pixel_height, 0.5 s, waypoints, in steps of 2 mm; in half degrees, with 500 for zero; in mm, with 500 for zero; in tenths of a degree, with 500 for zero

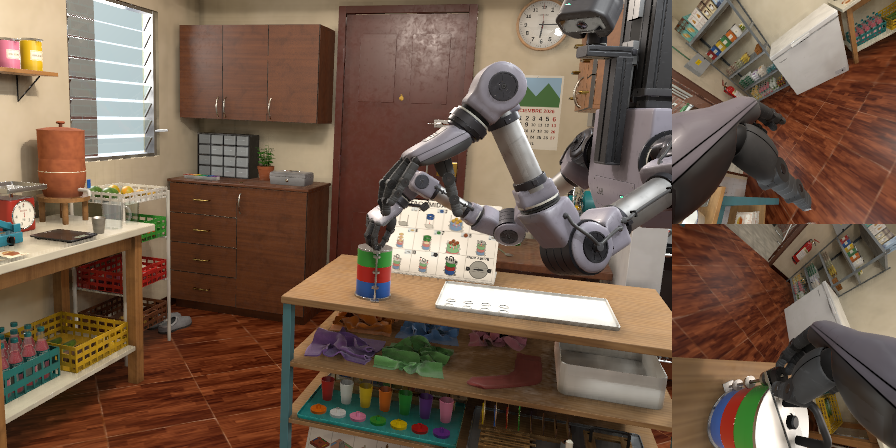R 147 390 1840, -14 97 20, -80 1 -59, 18, tips 14 30 124, 22 63 125, 5 62 125, -11 40 61, -27 38 56. L 144 143 971, 0 100 0, 100 0 1, 96, tips 15 12 123, 26 -105 124, 5 -106 125, -16 -106 122, -40 -102 103. Base. Camera 1357, 1 18 98, 100 -4 0

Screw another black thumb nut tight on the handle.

R376243484500633500485t503518494i499488496m500491497r500501495l500501496 L420207607 B500500500
